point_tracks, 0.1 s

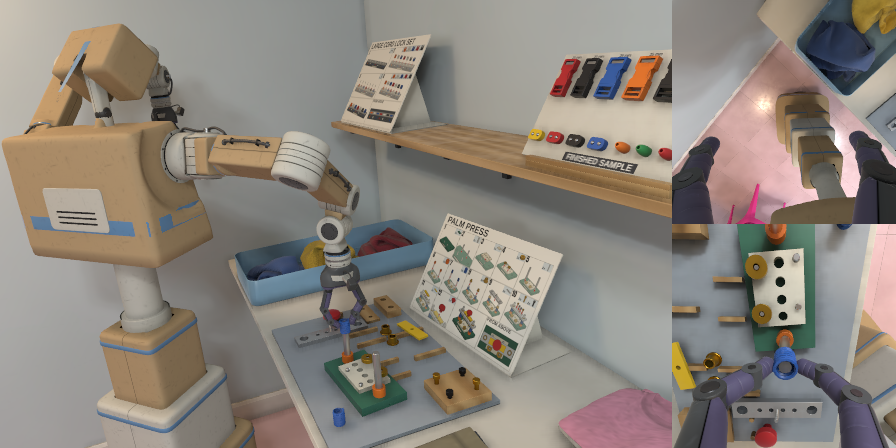R 20 228 1243, 10 95 31, -95 18 -26, 20, tips 0 -17 146, 0 19 146. L -522 -221 1668, 10 95 30, 90 4 -43, 126, tips 0 75 146, 0 -74 147. Base. Camera 1497, -10 -95 -30
0: (338.8, 273.1, 1.206)
1: (351.6, 317.8, 1.248)
2: (335.6, 321.7, 1.238)
3: (0.000, -0.017, 0.146)
4: (0.000, 0.019, 0.146)
10: (162.6, 114.9, 1.631)
11: (188.2, 152.9, 1.636)
12: (152.9, 153.5, 1.700)
13: (0.000, 0.075, 0.146)
14: (0.000, -0.074, 0.147)
base: (0.000, 0.000, 0.000)

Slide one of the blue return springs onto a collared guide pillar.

0: (340.1, 286.6, 1.216)
1: (350.0, 331.1, 1.257)
2: (340.0, 333.7, 1.250)
3: (0.000, -0.008, 0.143)
4: (0.000, 0.004, 0.141)
10: (162.7, 114.9, 1.632)
11: (188.3, 152.9, 1.636)
12: (153.0, 153.5, 1.700)
